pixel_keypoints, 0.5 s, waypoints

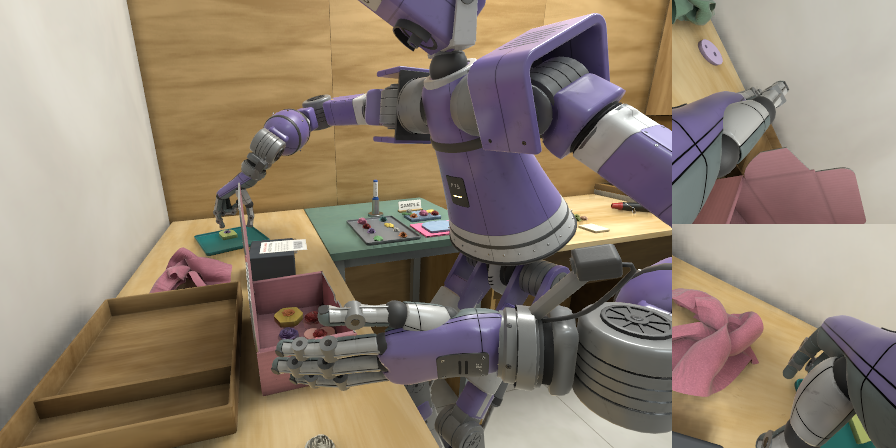R -268 -3 933, 5 95 30, -100 3 5, 40, tips 15 9 125, 15 84 125, 6 44 74, -10 40 66. L 24 63 360, -54 -40 74, 82 -47 33, 30, tips 55 -104 75, 27 -143 97, 4 -154 102, -18 -145 97. Base. Camera 387, -4 -95 -30

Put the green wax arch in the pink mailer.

R385426684398480687383484667t500500500i500500500m500500500r500500500 L612711500543568502501611498i500500499m500500500r500500500 B500500500
